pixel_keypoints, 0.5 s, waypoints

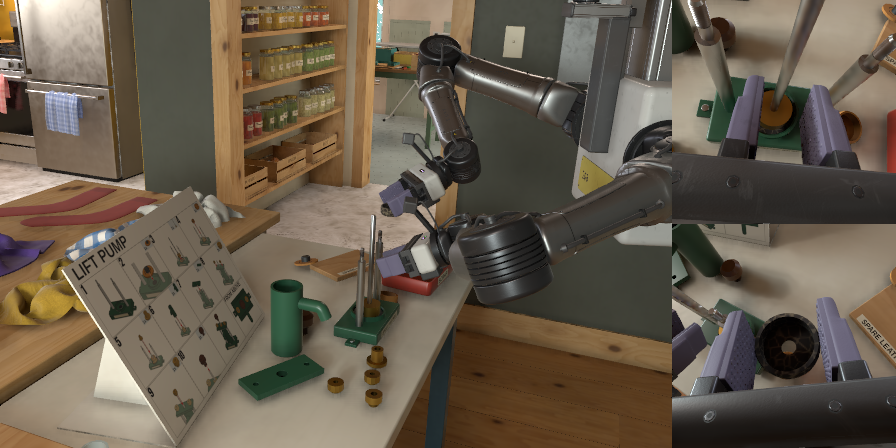R 116 -45 1355, -86 50 -4, -24 -33 91, 46. L 102 76 1247, -84 29 46, 38 -30 87, 30. Base. Camera 617, 3 -94 -33

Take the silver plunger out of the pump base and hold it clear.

R601447573574502558557490543 L585541518535559517526573518 B500500500
